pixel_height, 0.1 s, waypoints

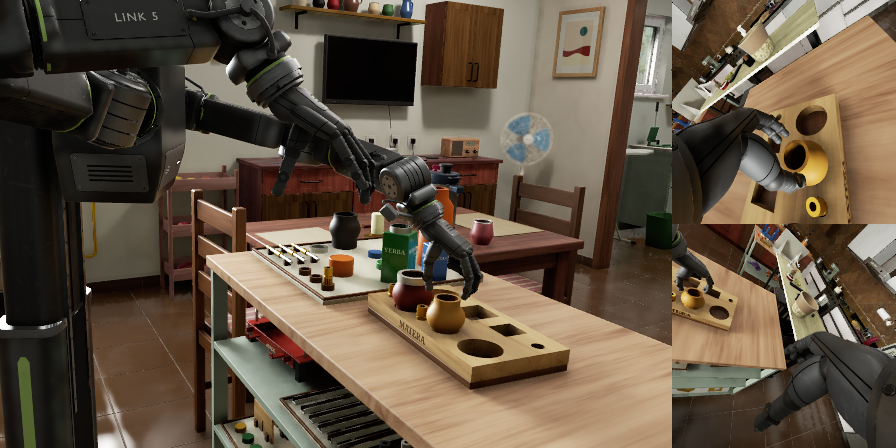R -13 108 666, 0 100 0, 100 0 -8, 81, tips 13 -10 103, 18 89 104, 3 90 105, -11 90 102, -24 88 86. L 203 315 956, 0 100 0, -86 0 51, 52, tips 13 -7 105, 20 -72 105, 5 -71 105, -8 -34 50, -18 -34 45. Base. Camera 426, 1 21 98, 100 -4 0

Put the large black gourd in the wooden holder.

R320189318500500500500 L448273137500500500501t500500500i500499500m500499500r500501504l500501503
